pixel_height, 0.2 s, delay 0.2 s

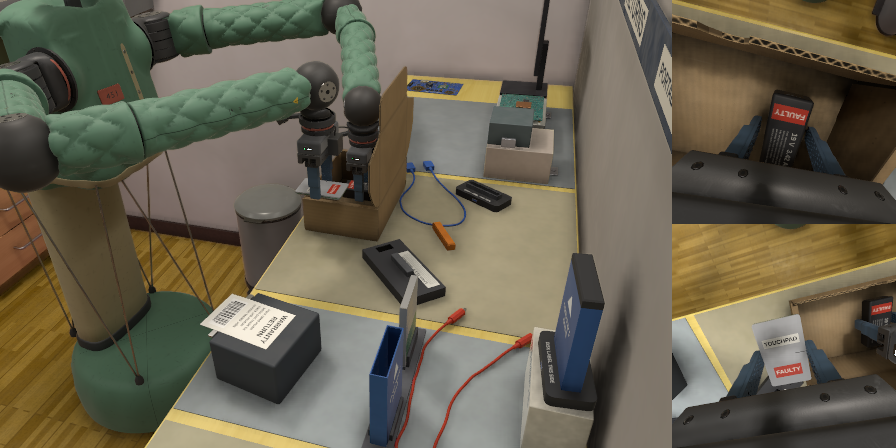R -51 577 1054, 0 100 1, 33 -1 95, 57. L 41 690 1233, 0 100 0, 33 0 95, 61. Base. Camera 711, -2 54 84, 100 4 0

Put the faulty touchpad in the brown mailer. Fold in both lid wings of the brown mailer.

R321183134500500500493 L363186028500500500499 B500500500
